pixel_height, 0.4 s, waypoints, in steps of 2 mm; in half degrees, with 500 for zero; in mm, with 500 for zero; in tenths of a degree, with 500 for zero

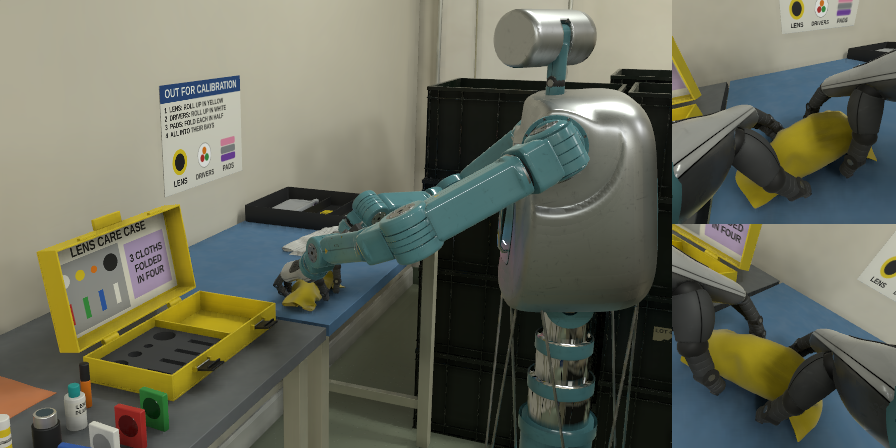R -40 623 1760, -12 96 -25, -92 -1 40, 79, tips 15 -1 125, 21 92 126, 4 93 125. L -64 621 1699, 22 82 53, 92 1 -40, 79, tips 15 -1 124, 21 -95 126, 4 -94 125. Base. Camera 1462, 0 26 97, 100 -1 0

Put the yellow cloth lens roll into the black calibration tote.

R317284419500500501487t500506500i500495500m500492500 L306292420501500501486t500492500i500508499m500508500 B500500500
